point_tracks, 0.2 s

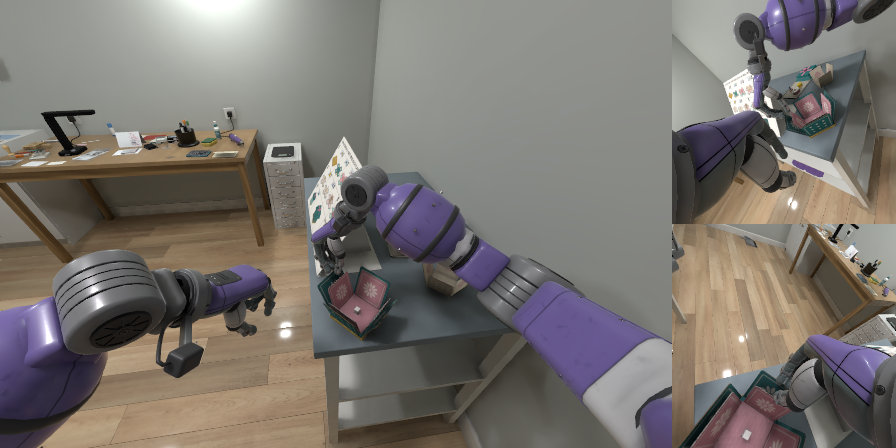R -7 103 569, 16 90 40, -78 -13 61, 10, tips 15 34 124, 21 59 125, 4 59 125, -13 59 121. L -129 160 411, 5 75 66, -52 58 -63, 11, tips 15 -28 124, 15 -65 126, 7 -43 74, -10 -40 66. Base. Camera 542, 0 -80 -60
0: (322.8, 220.6, 0.521)
1: (337.1, 268.7, 0.560)
2: (327.3, 265.6, 0.578)
3: (0.015, 0.034, 0.124)
4: (0.021, 0.059, 0.125)
5: (0.004, 0.059, 0.125)
6: (-0.013, 0.059, 0.121)
10: (236.1, 273.8, 0.332)
11: (251.7, 325.5, 0.402)
12: (264.9, 310.3, 0.421)
13: (0.015, -0.028, 0.124)
14: (0.015, -0.065, 0.126)
15: (0.007, -0.043, 0.074)
16: (-0.010, -0.040, 0.066)
base: (0.000, 0.000, 0.000)

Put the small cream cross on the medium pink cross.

0: (327.9, 220.4, 0.514)
1: (342.3, 268.9, 0.555)
2: (331.3, 265.3, 0.574)
3: (0.015, 0.031, 0.124)
4: (0.021, 0.062, 0.125)
5: (0.004, 0.062, 0.125)
6: (-0.013, 0.062, 0.122)
10: (236.2, 273.8, 0.332)
11: (251.8, 325.4, 0.402)
12: (264.9, 310.4, 0.421)
14: (0.015, -0.065, 0.125)
16: (-0.010, -0.040, 0.065)
